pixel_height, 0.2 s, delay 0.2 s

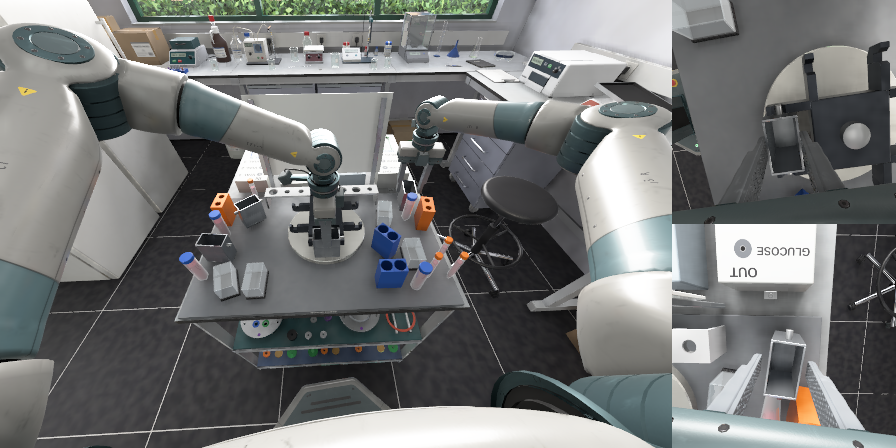R 258 510 620, 0 100 0, 100 0 -8, 63. L -27 494 394, 0 100 0, -5 0 100, 44. Base. Camera 599, 0 75 66, 100 0 0

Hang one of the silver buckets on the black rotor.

R408187089500500500460 L326235104500500500512 B500500500
